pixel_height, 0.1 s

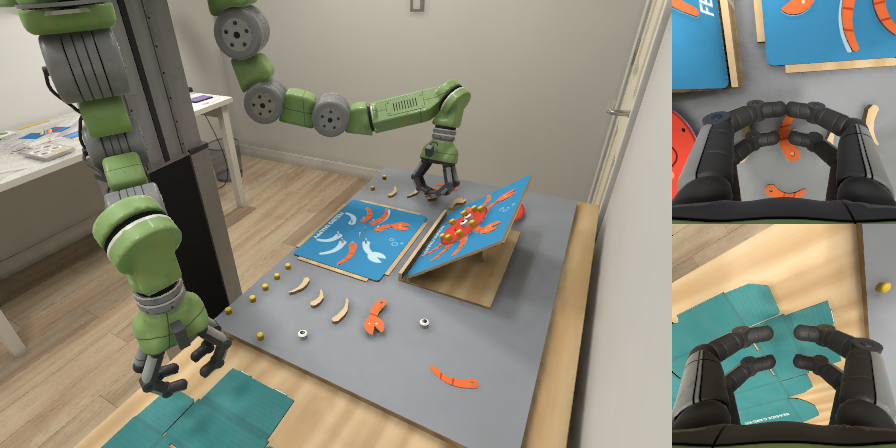R -250 506 409, 0 100 0, 79 0 61, 19, tips 18 -18 131, 18 18 131, -18 18 131, -18 -18 131. L 224 538 985, -20 94 -27, -81 0 59, 0, tips 18 8 130, 18 -5 130, -18 -12 130, -18 13 130. Base. Camera 580, -3 53 85, 100 6 0

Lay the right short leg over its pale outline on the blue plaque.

R190373074500500500499t500500499i500500500m500500500r500500500 L417200044500509501500t500498499i500503498m500503499r500496498 B500500500
